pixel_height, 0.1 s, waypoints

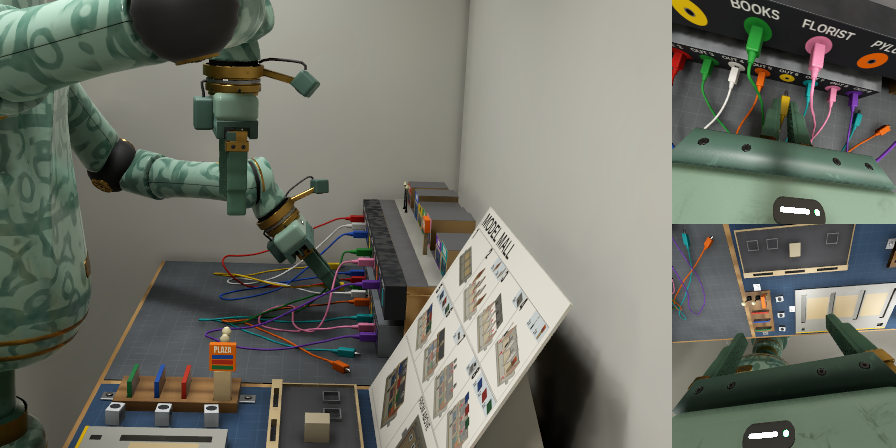R -114 240 1171, 0 100 0, 18 0 -98, 110. L 8 467 1598, 65 76 2, 3 1 -100, 11. Base. Camera 539, 1 23 97, 100 -3 0

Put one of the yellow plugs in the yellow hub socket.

R230193299 L337288058500500500489 B500500500
